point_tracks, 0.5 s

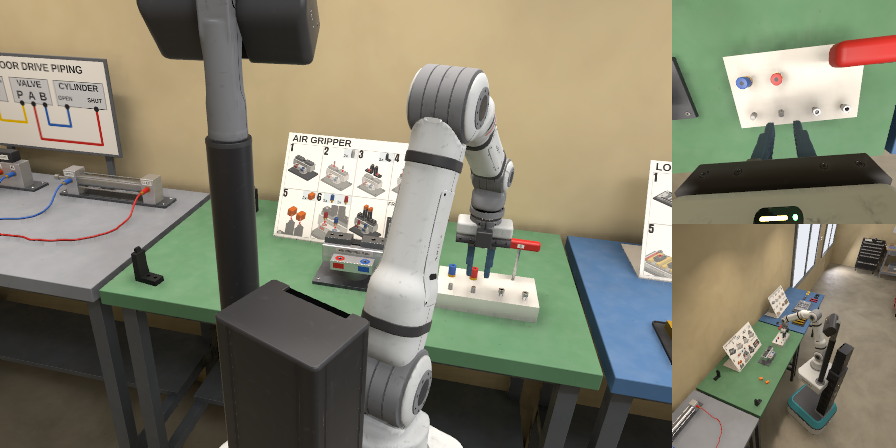R 311 102 1139, -1 91 42, 97 12 -23, 26. Base. Camera 678, 2 -90 -43
0: (484.5, 219.6, 1.088)
1: (466.4, 268.0, 1.144)
2: (488.1, 270.9, 1.133)
base: (0.000, 0.000, 0.000)

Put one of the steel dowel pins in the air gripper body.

0: (483.3, 222.5, 1.094)
1: (465.3, 270.5, 1.150)
2: (486.9, 273.3, 1.140)
